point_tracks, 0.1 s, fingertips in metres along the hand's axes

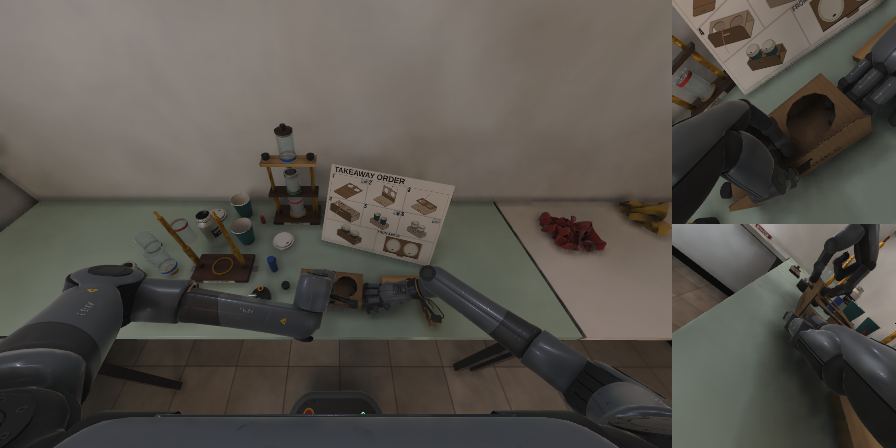R 152 281 770, -24 61 75, -97 -22 -13, 28, tips 58 103 74, 33 141 95, 6 153 101, -22 145 96. L -26 220 685, -2 75 66, -10 66 -75, 14, tips 17 -32 122, 25 -63 123, 6 -63 123, -14 -43 57. Base. Head 0 49. Camera 1528, 0 -66 -75
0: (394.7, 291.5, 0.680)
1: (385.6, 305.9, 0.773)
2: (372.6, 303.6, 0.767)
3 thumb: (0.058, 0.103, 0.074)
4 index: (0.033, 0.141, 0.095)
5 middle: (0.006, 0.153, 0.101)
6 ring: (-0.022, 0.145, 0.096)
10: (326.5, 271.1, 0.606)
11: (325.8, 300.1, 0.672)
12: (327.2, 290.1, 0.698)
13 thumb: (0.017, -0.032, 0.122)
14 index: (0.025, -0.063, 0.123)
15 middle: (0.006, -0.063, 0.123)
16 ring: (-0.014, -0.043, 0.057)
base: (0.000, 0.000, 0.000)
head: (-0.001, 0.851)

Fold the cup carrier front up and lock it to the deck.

0: (393.2, 290.3, 0.678)
1: (381.8, 305.1, 0.769)
2: (373.9, 303.7, 0.765)
3 thumb: (0.059, 0.103, 0.074)
4 index: (0.033, 0.139, 0.098)
5 middle: (0.006, 0.131, 0.120)
6 ring: (-0.022, 0.144, 0.097)
10: (326.5, 271.6, 0.609)
11: (325.8, 300.6, 0.675)
12: (327.3, 290.5, 0.701)
13 thumb: (0.017, -0.031, 0.122)
14 index: (0.025, -0.066, 0.124)
15 middle: (0.006, -0.065, 0.124)
16 ring: (-0.014, -0.042, 0.061)
